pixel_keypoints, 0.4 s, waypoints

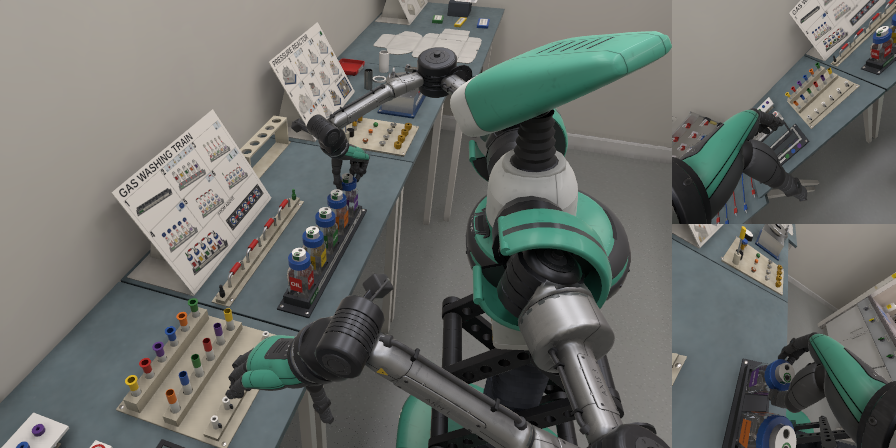R 30 -113 1410, 1 80 60, 64 -47 61, 47, tips 15 16 124, 25 78 126, 6 78 125, -10 43 56, -22 42 51. L -63 225 703, 3 79 62, 86 29 -41, 96, tips 15 12 123, 21 -106 124, 4 -106 125, -13 -107 122, -28 -104 102. Base. Camera 908, -2 -79 -62

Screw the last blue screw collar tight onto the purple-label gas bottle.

R510374501501444498519426502t500495500i499504500m500505500r500498508l501498505 L443664500489782501416727500 B500500500
